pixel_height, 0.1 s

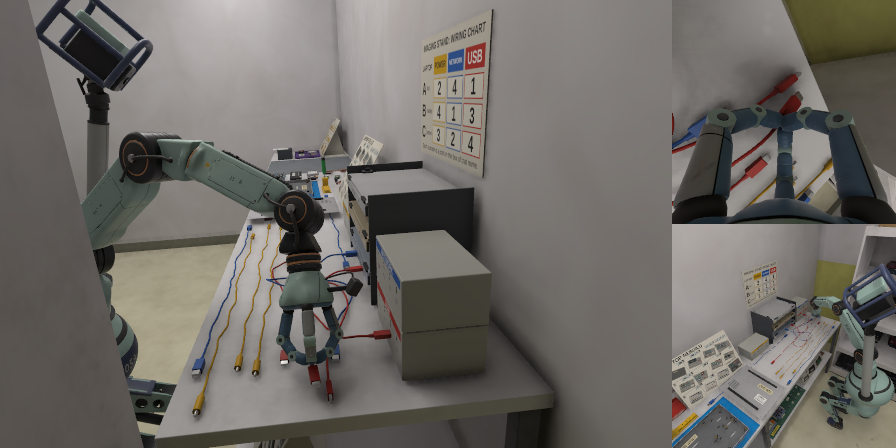R -62 414 551, 5 87 -50, -82 -25 -51, 1, tips 0 -10 133, 4 2 131, -9 7 133. Base. Camera 448, -2 31 95, 100 6 0

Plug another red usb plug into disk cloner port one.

R312363035500500500499t500505497i497498497m505495496
